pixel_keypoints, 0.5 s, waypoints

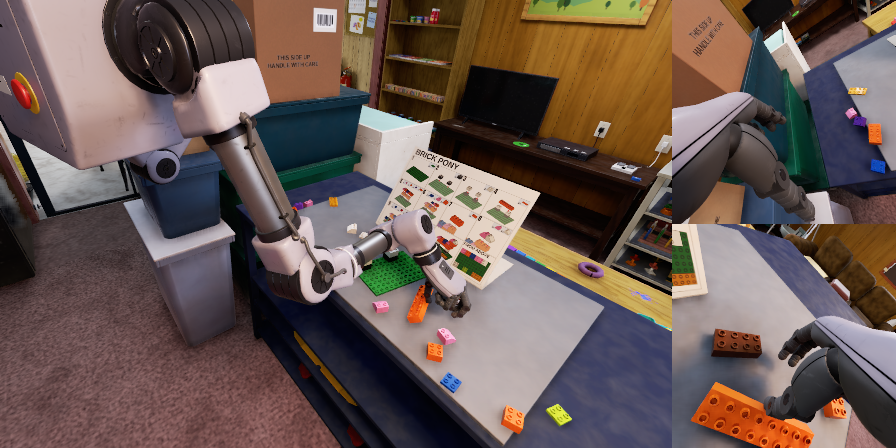R 262 199 818, -6 84 54, 85 32 -41, 52, tips 16 16 124, 24 83 125, 5 83 125, -11 40 66, -27 38 59. L -347 -343 1047, -5 84 53, -56 42 -72, 96, tips 15 12 123, 26 -105 124, 5 -106 125, -16 -106 122, -40 -102 103. Base. Camera 642, 5 -84 -53

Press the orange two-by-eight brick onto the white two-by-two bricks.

R622555482594603485626623481t499495500i500499500m500499500r500500500l500500500 L386278500 B500500500
